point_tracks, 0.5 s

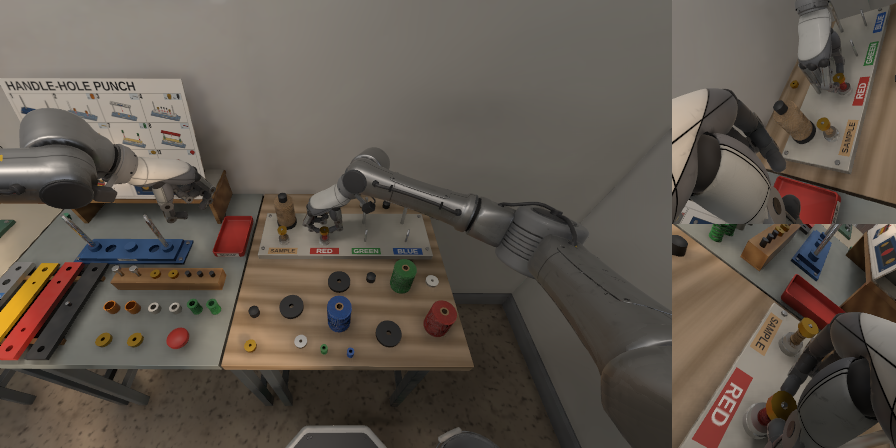R -32 19 773, 0 66 75, -100 -1 1, 11, tips 16 31 123, 18 70 124, 7 47 80, -11 43 71. L -299 -25 592, 0 67 74, -71 53 -47, 12, tips 16 -31 122, 18 -71 123, 7 -47 80, -11 -43 71. Base. Head 0 48. Camera 648, 0 -67 -75
0: (321.9, 198.1, 0.683)
1: (329.0, 230.1, 0.773)
2: (317.7, 230.0, 0.773)
3: (0.016, 0.031, 0.123)
4: (0.018, 0.070, 0.124)
5: (0.007, 0.047, 0.080)
6: (-0.011, 0.043, 0.071)
10: (167.4, 164.2, 0.503)
11: (185.5, 215.1, 0.585)
12: (200.0, 207.4, 0.600)
13: (0.016, -0.031, 0.122)
14: (0.018, -0.071, 0.123)
15: (0.007, -0.047, 0.080)
16: (-0.011, -0.043, 0.071)
base: (0.000, 0.000, 0.000)
head: (-0.002, 0.837)

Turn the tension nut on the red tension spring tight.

0: (321.9, 198.2, 0.683)
1: (326.9, 230.1, 0.773)
2: (319.7, 230.0, 0.773)
3: (0.019, 0.056, 0.112)
4: (0.022, 0.048, 0.112)
5: (0.007, 0.047, 0.075)
6: (-0.011, 0.043, 0.066)
10: (167.5, 164.2, 0.503)
11: (185.5, 215.2, 0.585)
12: (200.2, 207.3, 0.600)
15: (0.006, -0.047, 0.080)
